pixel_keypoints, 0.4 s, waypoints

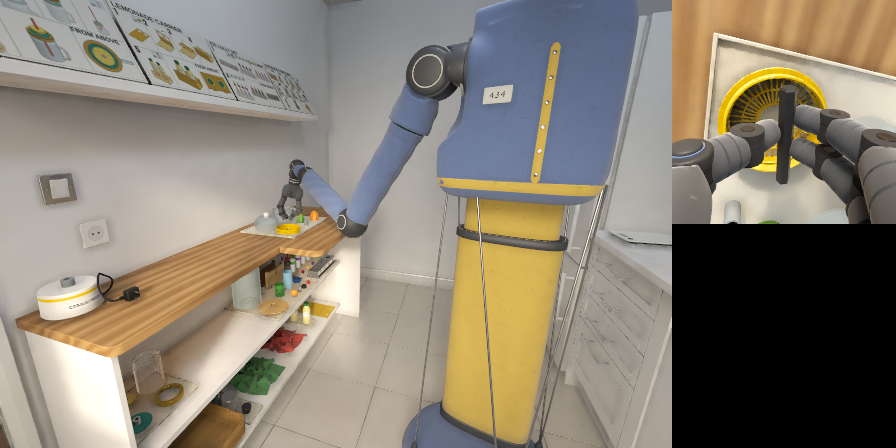R -252 -42 1636, -22 92 32, -96 -27 11, 7, tips 0 -14 176, 15 16 178, -15 16 178. Base. Camera 1328, 0 -97 -26

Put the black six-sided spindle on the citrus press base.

R443452417437486421435485423t500518491i500483493m500486494
